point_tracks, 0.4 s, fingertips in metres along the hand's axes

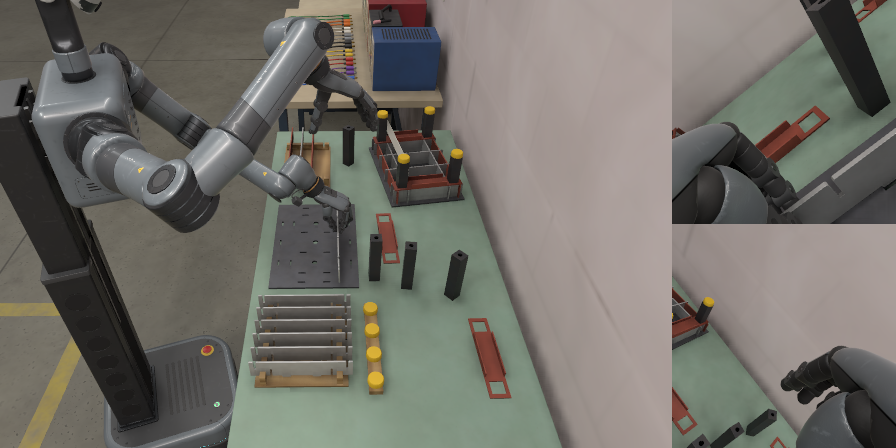R 10 -210 1069, 0 76 64, 95 -21 24, 96, tips 17 -13 122, 29 106 123, 6 107 125, -18 107 121. L 6 10 1510, 6 78 62, -100 4 5, 0, tips 17 -39 124, 24 -53 125, 6 -54 124, -13 -54 121. Base. Camera 1044, -1 -76 -64
0: (340.1, 67.3, 0.991)
1: (313.4, 127.1, 1.054)
2: (365.9, 118.1, 1.083)
3 thumb: (0.017, -0.013, 0.122)
4 index: (0.029, 0.106, 0.123)
5 middle: (0.006, 0.107, 0.125)
6 ring: (-0.018, 0.107, 0.121)
10: (334.6, 193.3, 1.435)
11: (333.7, 226.6, 1.511)
12: (340.4, 226.3, 1.510)
13 thumb: (0.017, -0.039, 0.124)
14 index: (0.024, -0.053, 0.125)
15 middle: (0.006, -0.054, 0.124)
16 ring: (-0.013, -0.054, 0.121)
base: (0.000, 0.000, 0.000)

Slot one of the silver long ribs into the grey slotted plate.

0: (339.6, 67.2, 0.991)
1: (313.0, 127.0, 1.054)
2: (365.5, 117.9, 1.082)
10: (330.7, 195.1, 1.440)
11: (332.4, 228.2, 1.515)
12: (339.1, 227.7, 1.513)
13 thumb: (0.022, -0.064, 0.112)
14 index: (0.023, -0.035, 0.117)
15 middle: (0.006, -0.049, 0.121)
16 ring: (-0.013, -0.051, 0.120)
